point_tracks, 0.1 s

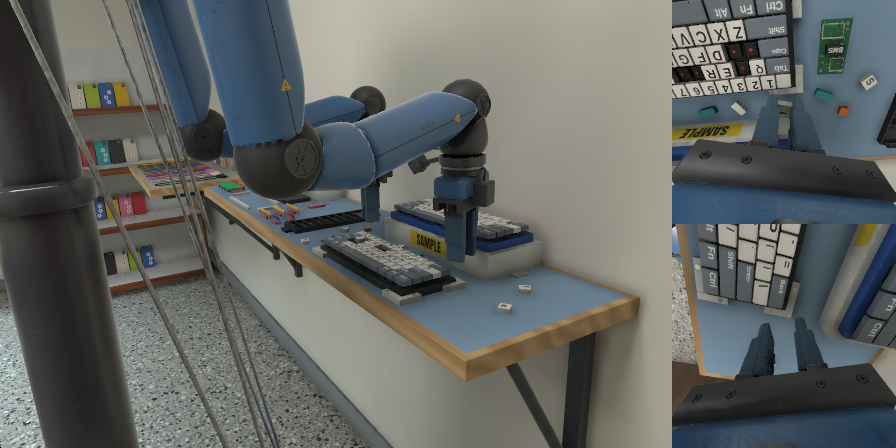R 198 42 779, 6 96 27, 63 -24 73, 27. L 73 -20 1033, 5 96 26, -19 -25 95, 17. Base. Camera 319, -6 -96 -26
0: (461.1, 174.4, 0.747)
1: (453.3, 253.7, 0.761)
2: (466.7, 245.3, 0.796)
10: (367.6, 156.5, 1.001)
11: (367.4, 211.6, 1.051)
12: (371.9, 215.7, 1.015)
base: (0.000, 0.000, 0.000)

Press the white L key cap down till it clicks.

0: (488.7, 175.5, 0.727)
1: (483.0, 257.2, 0.739)
2: (491.0, 247.9, 0.778)
10: (366.9, 157.9, 0.984)
11: (365.0, 214.5, 1.029)
12: (373.7, 217.6, 1.000)
